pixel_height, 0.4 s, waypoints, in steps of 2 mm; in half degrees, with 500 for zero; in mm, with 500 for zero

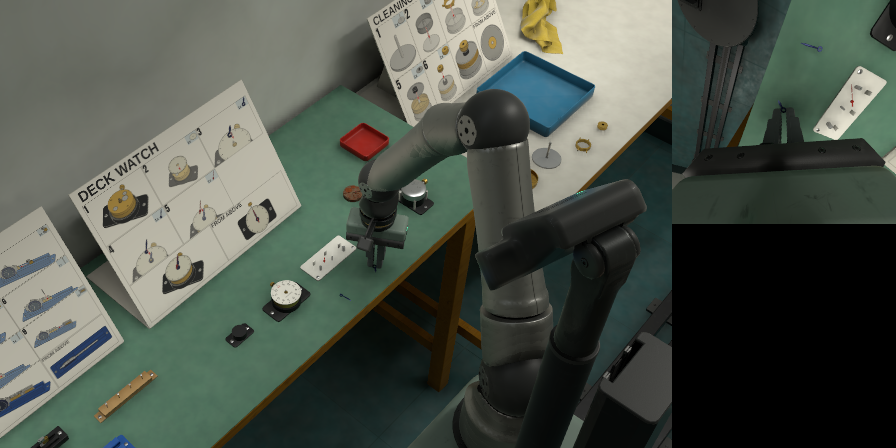R 74 1329 1095, 0 100 0, -98 0 22, 7. Camera 2218, 0 74 67, 100 0 0

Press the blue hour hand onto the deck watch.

R370251459500580500493
